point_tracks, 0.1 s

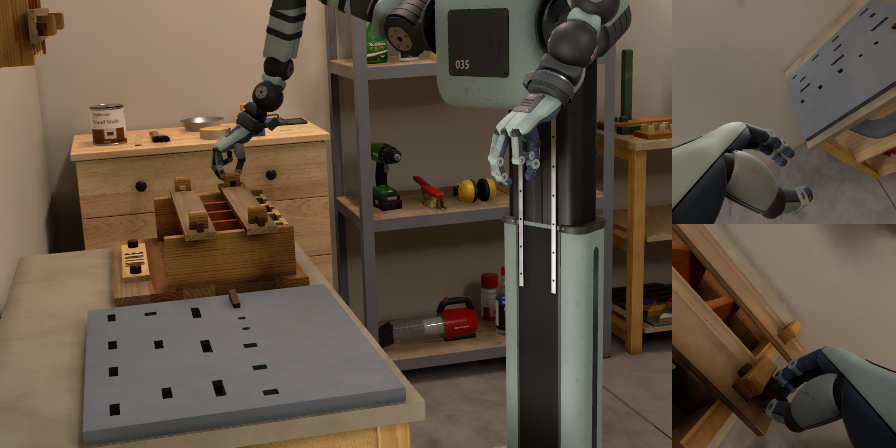R -239 -105 2235, 3 98 21, -98 8 -20, 7, tips 13 28 104, 20 48 105, 5 48 105, -9 36 47. L 258 -70 1415, 5 97 22, 84 -16 51, 35, tips 13 -16 104, 20 -63 105, 5 -63 105, -8 -34 55. Base. Camera 540, -5 -97 -23
0: (225.8, 123.4, 2.210)
1: (234.9, 176.2, 2.237)
2: (222.8, 177.0, 2.232)
3: (0.013, 0.028, 0.104)
4: (0.020, 0.048, 0.105)
5: (0.005, 0.048, 0.105)
6: (-0.009, 0.036, 0.047)
10: (515.3, 89.8, 1.388)
11: (530.2, 171.6, 1.429)
12: (501.5, 176.8, 1.401)
13: (0.013, -0.016, 0.104)
14: (0.020, -0.063, 0.105)
15: (0.005, -0.063, 0.105)
16: (-0.008, -0.034, 0.055)
base: (0.000, 0.000, 0.000)

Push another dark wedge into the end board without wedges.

0: (226.3, 123.7, 2.203)
1: (233.6, 176.6, 2.231)
2: (224.7, 177.2, 2.227)
3: (0.015, 0.041, 0.100)
4: (0.018, 0.041, 0.103)
5: (0.005, 0.043, 0.103)
6: (-0.009, 0.036, 0.048)
10: (515.5, 89.8, 1.388)
11: (530.2, 171.6, 1.429)
12: (501.6, 176.8, 1.401)
14: (0.020, -0.062, 0.105)
